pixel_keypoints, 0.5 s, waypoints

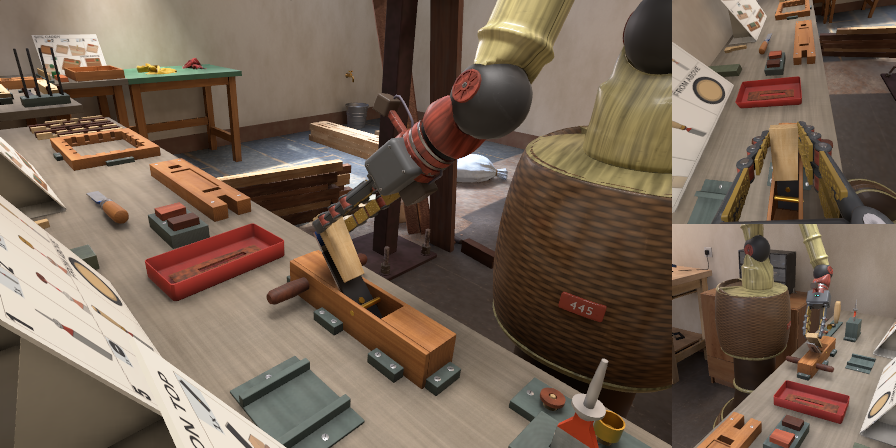R 2 -9 656, -58 44 68, 68 -21 71, 43. Camera 1209, 2 -90 -43

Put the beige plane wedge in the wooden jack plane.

R556449496493514509517502495
